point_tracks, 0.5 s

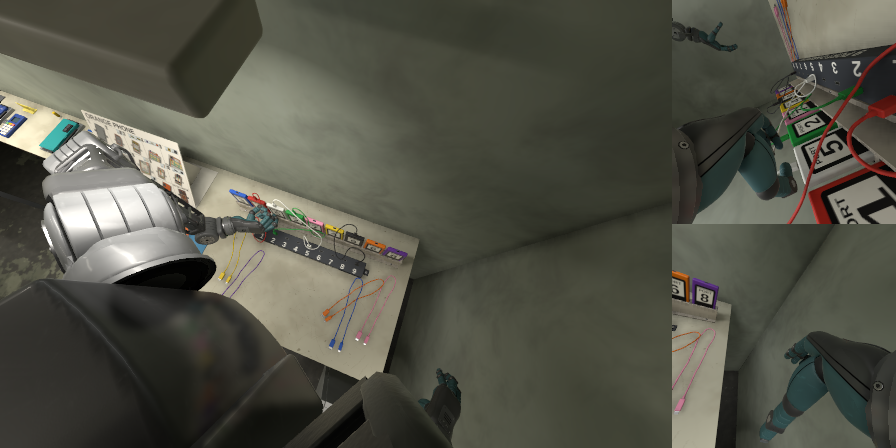R 231 426 611, -1 32 95, 80 -56 20, 96, tips 15 -12 123, 21 106 124, 4 106 125, -13 107 122. L -234 -50 863, 57 -69 44, -82 -53 22, 13, tips 17 -27 106, 17 -67 108, 7 -44 74, -10 -40 66. Base. Camera 972, 0 -32 -95
0: (445.6, 407.8, 0.498)
1: (407.9, 404.6, 0.600)
2: (440.7, 373.1, 0.623)
3: (0.015, -0.012, 0.123)
4: (0.021, 0.106, 0.124)
5: (0.004, 0.106, 0.125)
6: (-0.013, 0.107, 0.122)
10: (246.5, 232.9, 0.810)
11: (267.3, 207.0, 0.867)
12: (274.2, 211.8, 0.859)
13: (0.017, -0.027, 0.106)
14: (0.017, -0.067, 0.108)
15: (0.007, -0.044, 0.074)
16: (-0.010, -0.040, 0.066)
base: (0.000, 0.000, 0.000)

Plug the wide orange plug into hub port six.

0: (445.6, 407.9, 0.498)
1: (407.9, 404.7, 0.600)
2: (440.8, 373.2, 0.623)
10: (238.9, 230.1, 0.794)
11: (268.8, 212.8, 0.860)
12: (273.6, 220.0, 0.851)
13: (0.017, -0.026, 0.106)
14: (0.017, -0.068, 0.108)
16: (-0.010, -0.040, 0.065)
